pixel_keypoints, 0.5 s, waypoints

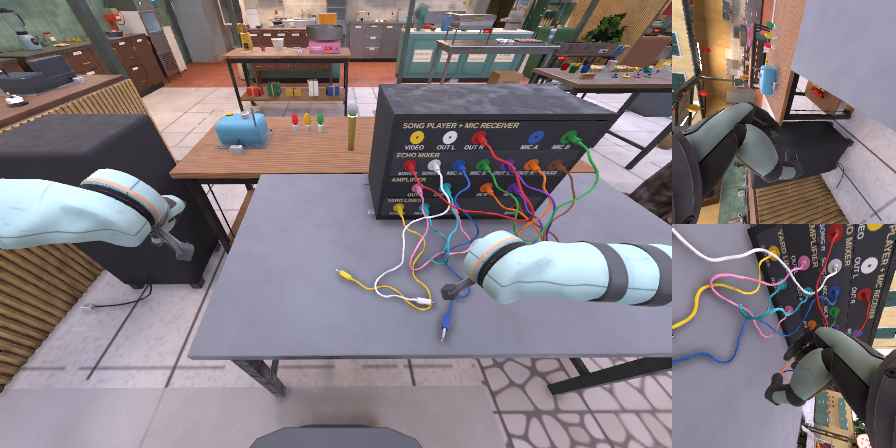R 308 95 457, 53 62 58, 13 -74 66, 14, tips 15 21 90, 14 58 91, 5 36 62. L -331 12 442, -53 55 65, -4 75 -66, 14, tips 15 -21 91, 14 -58 92, 5 -36 62. Base. Head 0 35. Camera 521, 0 -70 -71

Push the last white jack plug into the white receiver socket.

R578555619596607604595590591t500500500i500500500m500500500 L335450501327520497337497505t500500500i500500500m500500500 B500500500 E499500
